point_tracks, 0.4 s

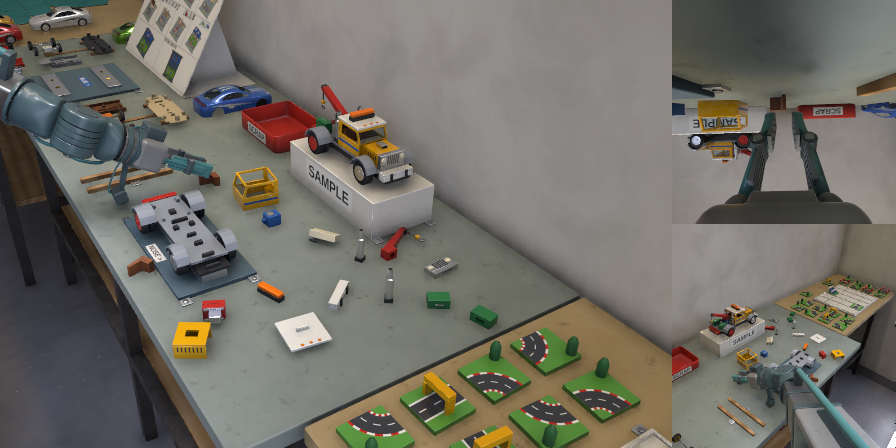R -247 -105 1267, 73 19 66, -53 -45 72, 20. Base. Camera 620, 1 -85 -53
0: (138.5, 147.7, 1.187)
1: (203.3, 169.6, 1.252)
2: (194.5, 160.9, 1.281)
base: (0.000, 0.000, 0.000)

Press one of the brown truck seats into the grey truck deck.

0: (139.8, 157.2, 1.198)
1: (202.0, 176.4, 1.269)
2: (197.7, 171.9, 1.284)
